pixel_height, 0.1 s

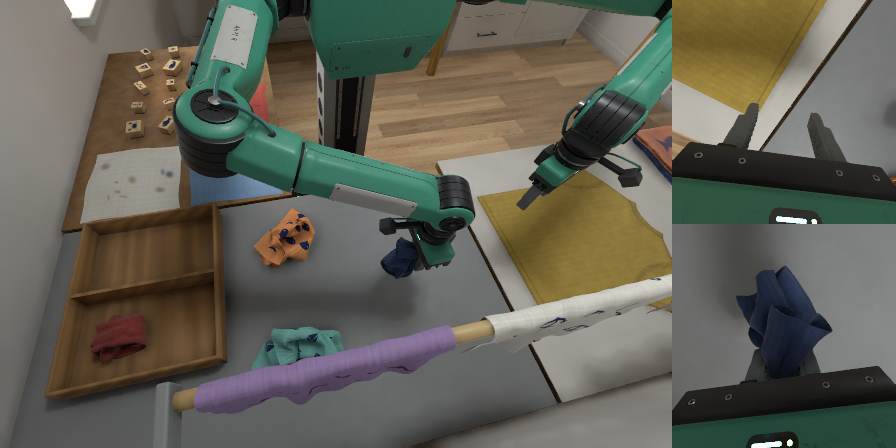R 194 619 295, -1 100 -1, -24 1 97, 25. L 447 537 410, 0 100 1, -83 0 -56, 60. Base. Camera 719, 2 85 52, 100 -3 0

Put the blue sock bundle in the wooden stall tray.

R406256121500500500499 L533196182
